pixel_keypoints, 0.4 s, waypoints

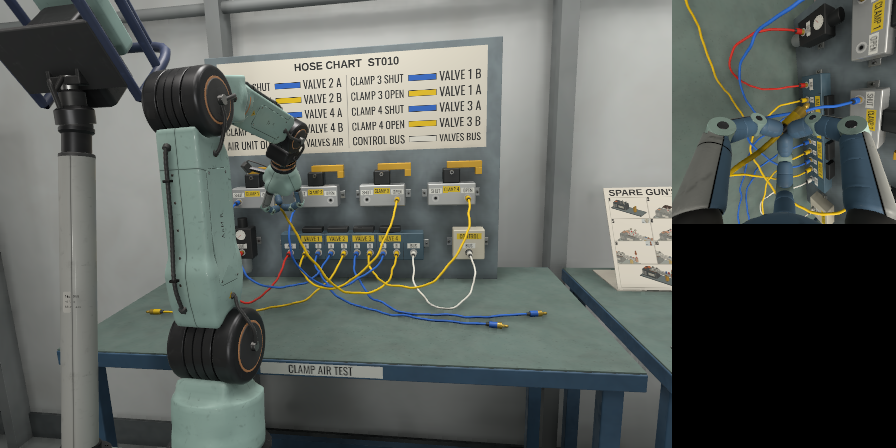R -145 -40 1207, -14 64 75, 67 -50 55, 6, tips 0 -10 133, 11 7 129, -8 6 133. Base. Camera 463, -4 -98 -19

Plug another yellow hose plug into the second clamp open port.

R471421554476467559481463550t500503497i500501501m505495496
